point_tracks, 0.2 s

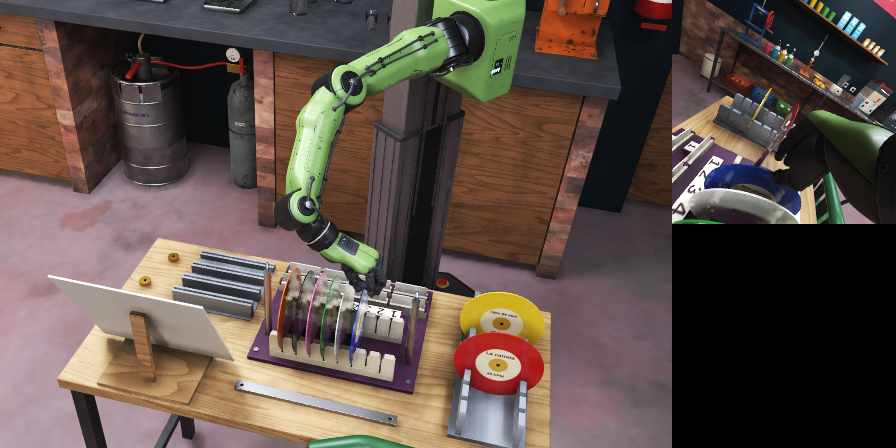R 58 126 1441, 15 78 61, 94 8 -34, 12, tips 15 33 125, 24 60 125, 6 61 125, -10 40 66. Base. Camera 1956, 4 -80 -60
0: (356.0, 240.1, 1.367)
1: (356.4, 285.0, 1.446)
2: (371.9, 286.8, 1.435)
3: (0.015, 0.033, 0.125)
4: (0.024, 0.060, 0.125)
5: (0.006, 0.061, 0.125)
6: (-0.010, 0.040, 0.066)
base: (0.000, 0.000, 0.000)

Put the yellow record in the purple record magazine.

0: (369.2, 243.2, 1.345)
1: (372.7, 288.7, 1.423)
2: (387.7, 291.1, 1.408)
3: (0.015, 0.034, 0.124)
